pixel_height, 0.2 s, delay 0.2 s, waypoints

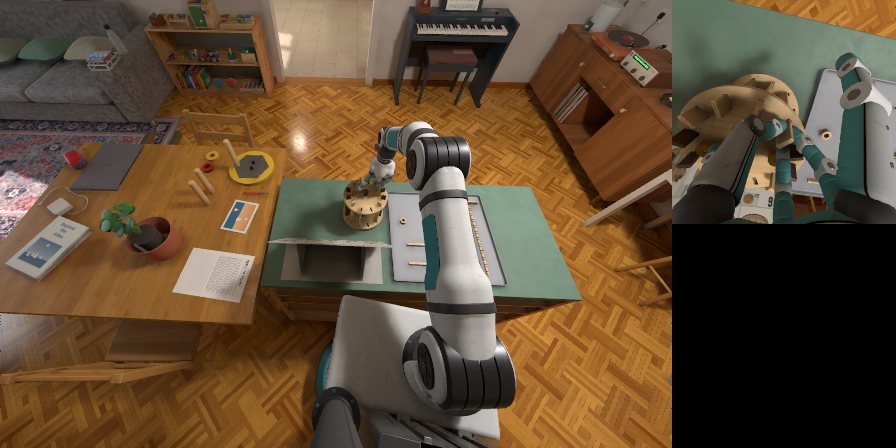R 182 825 700, -2 100 5, 69 5 -72, 3, tips 0 -9 146, 90 -29 145, 6 8 147, -7 7 147, -90 -29 145. Base. Camera 995, 0 86 51, 100 0 0

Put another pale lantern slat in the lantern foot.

R377182173499500500497t502516491i500500500m496490494r504489494l500499500 B500500500
